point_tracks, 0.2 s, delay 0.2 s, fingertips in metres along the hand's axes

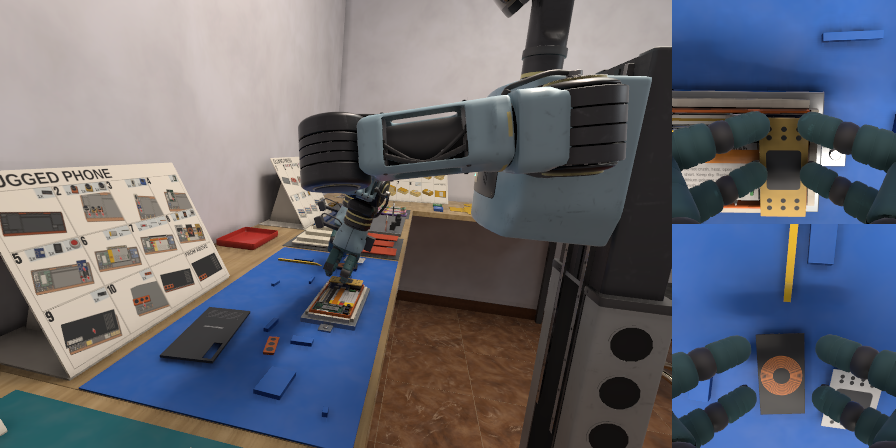R 1 81 1000, -32 92 23, 11 -20 97, 35, tips 19 -26 110, 19 25 110, -19 26 110, -19 -26 110. L 0 126 830, -32 91 25, 23 -19 96, 14, tips 19 15 109, 19 -16 109, -19 -18 110, -19 18 110. Base. Camera 326, 6 -98 -21
0: (349.9, 211.7, 0.973)
1: (334.2, 255.8, 0.973)
2: (336.5, 250.1, 1.027)
3 thumb: (0.019, -0.026, 0.110)
4 index: (0.019, 0.025, 0.110)
5 middle: (-0.019, 0.026, 0.110)
6 ring: (-0.019, -0.026, 0.110)
10: (352.9, 230.4, 0.800)
11: (336.9, 276.4, 0.847)
12: (333.4, 281.5, 0.814)
13 thumb: (0.019, 0.015, 0.109)
14 index: (0.019, -0.016, 0.109)
15 middle: (-0.019, -0.018, 0.110)
16 ring: (-0.019, 0.018, 0.110)
base: (0.000, 0.000, 0.000)

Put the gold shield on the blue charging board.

0: (349.9, 211.8, 0.973)
1: (334.2, 255.8, 0.973)
2: (336.5, 250.1, 1.027)
4 index: (0.019, 0.026, 0.110)
5 middle: (-0.019, 0.025, 0.110)
6 ring: (-0.019, -0.026, 0.111)
10: (352.4, 233.0, 0.801)
11: (336.5, 278.8, 0.848)
12: (333.0, 284.0, 0.815)
13 thumb: (0.019, 0.016, 0.110)
14 index: (0.019, -0.015, 0.110)
15 middle: (-0.019, 0.001, 0.095)
16 ring: (-0.019, 0.000, 0.096)
